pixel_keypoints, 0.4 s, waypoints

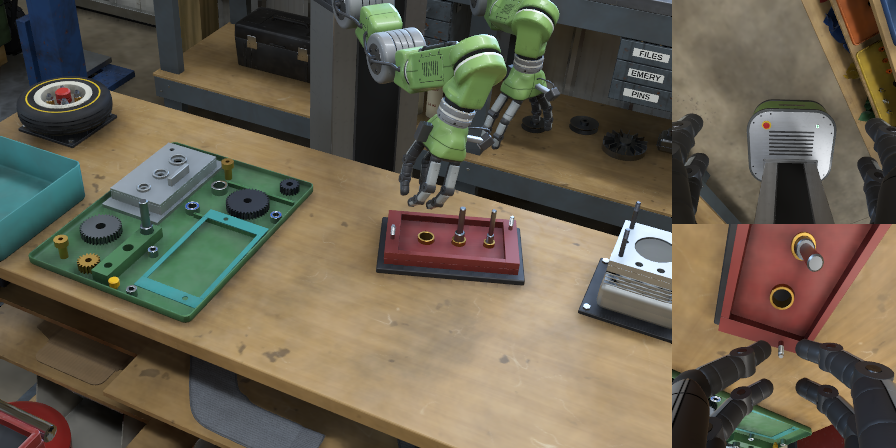R 143 -50 1511, -33 81 48, 29 57 -77, 19, tips 18 -17 147, 18 17 147, -18 18 146, -18 -18 147. L 389 -201 1883, -2 80 60, -84 31 -44, 126, tips 18 74 147, 18 -74 147, -18 -74 147, -18 74 147. Base. Camera 984, 2 -80 -60

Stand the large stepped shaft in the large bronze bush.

R502359498483438504488460501t500500500i500500500m500501500r500500500 L687285500653373500703346500 B500500500
